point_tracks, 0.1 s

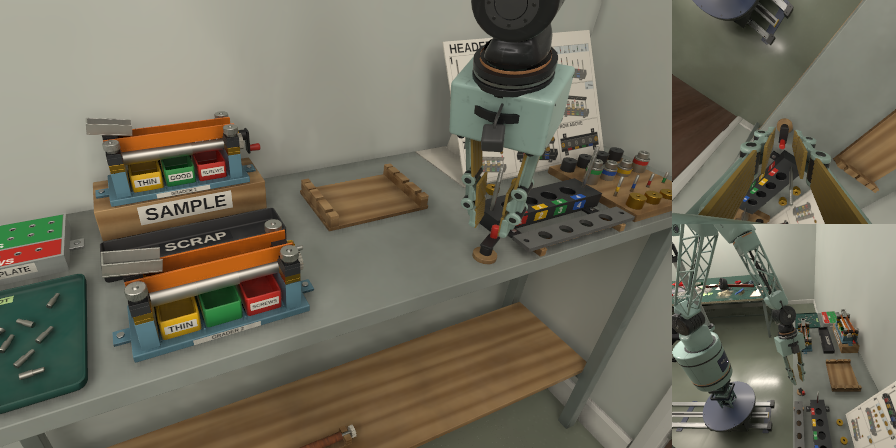R 240 -14 707, 15 67 73, -81 -34 47, 34. Base. Camera 472, 3 -83 -56
0: (499.8, 153.1, 0.620)
1: (508.6, 219.8, 0.694)
2: (474.2, 208.3, 0.720)
base: (0.000, 0.000, 0.000)

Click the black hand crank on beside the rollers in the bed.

0: (499.1, 152.7, 0.619)
1: (508.5, 219.1, 0.694)
2: (474.1, 207.7, 0.720)
